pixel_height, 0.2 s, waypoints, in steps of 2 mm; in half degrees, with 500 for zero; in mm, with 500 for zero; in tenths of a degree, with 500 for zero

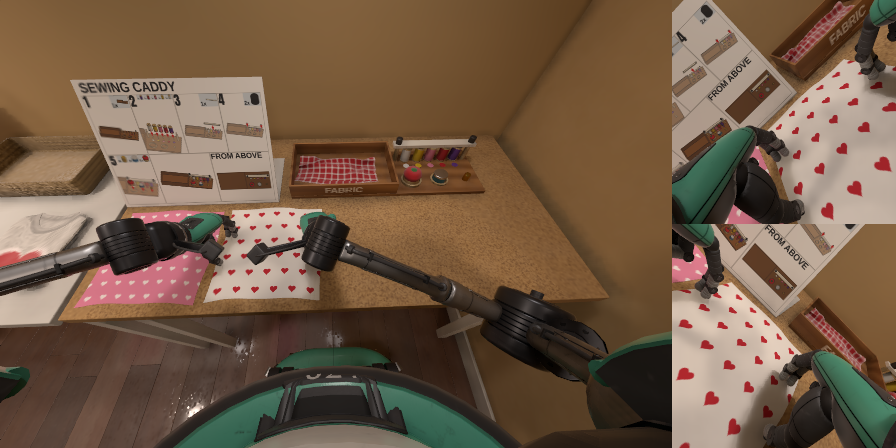R -51 471 260, 0 100 2, -22 -1 97, 59, tips 15 10 124, 24 83 125, 6 84 125, -10 41 66, -21 39 60. L -261 469 257, 0 100 2, -11 2 -99, 58, tips 15 -10 125, 23 -84 125, 6 -84 125, -10 -40 66, -22 -39 59. Base. Camera 1294, 0 82 57, 100 0 0

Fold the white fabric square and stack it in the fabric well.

R312246409500500500499t500500500i500500500m500500500r500500499l500500500 L225247410500500500501t500500500i500500500m500500500r500500500l501500500 B500500500
